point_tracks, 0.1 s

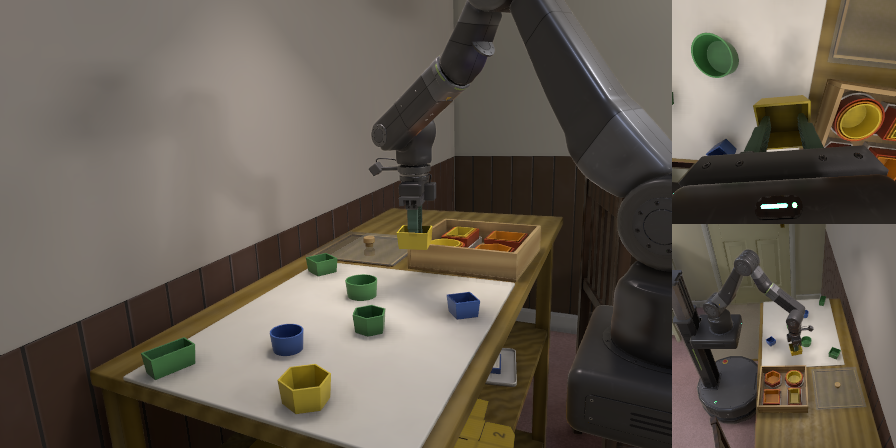R 176 21 1157, 6 97 23, 32 -24 92, 39. Base. Camera 1243, -6 -97 -24
0: (413.3, 178.8, 1.129)
1: (411.9, 236.0, 1.130)
2: (416.7, 229.1, 1.184)
base: (0.000, 0.000, 0.000)

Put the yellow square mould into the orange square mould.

0: (432.3, 175.5, 1.156)
1: (430.6, 231.4, 1.158)
2: (435.4, 224.5, 1.213)
